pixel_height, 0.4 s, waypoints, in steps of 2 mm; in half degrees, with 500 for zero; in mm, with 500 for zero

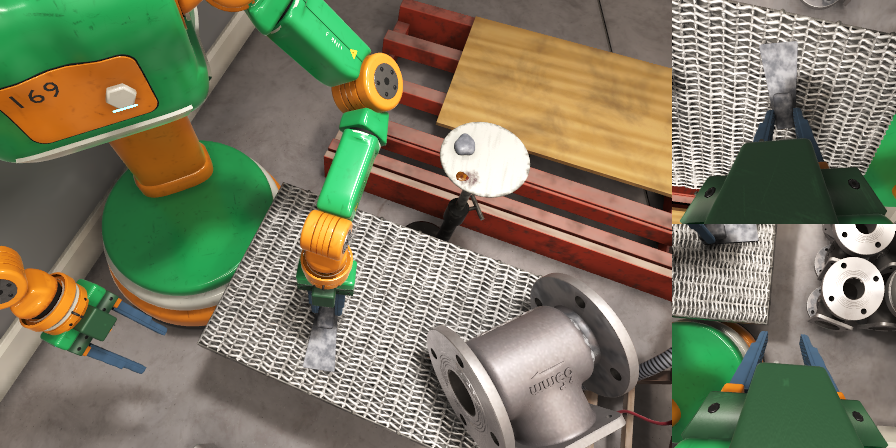R -272 670 120, 39 91 -16, -38 0 -92, 47. L -15 737 197, -1 99 -13, -99 0 13, 27. Camera 1036, 0 90 43, 100 0 0

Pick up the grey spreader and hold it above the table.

R146346183499500500500 L320303161500464499474
